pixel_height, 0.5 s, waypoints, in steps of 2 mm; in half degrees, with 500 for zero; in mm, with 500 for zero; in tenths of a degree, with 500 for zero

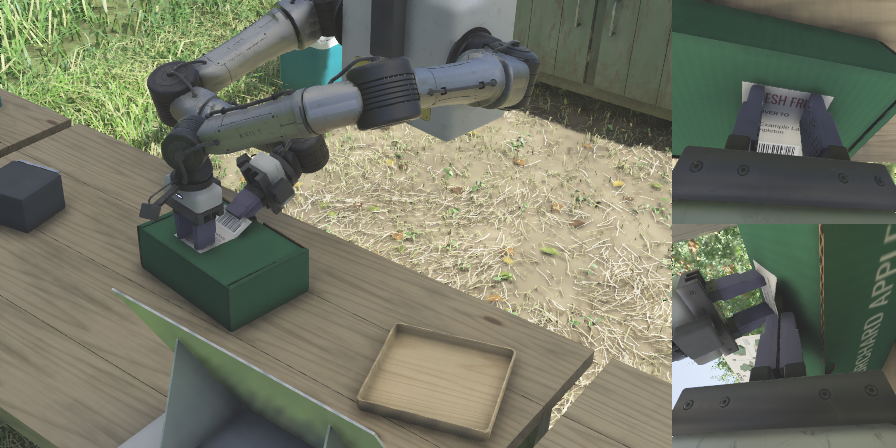R -158 942 1523, -67 42 -61, 31 91 29, 0. L -224 946 1457, 0 100 0, -69 0 72, 36. Base. Camera 1846, 1 54 84, 100 -1 0

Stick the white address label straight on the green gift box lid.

R245201457500500500553 L196236447500500500501 B500500500
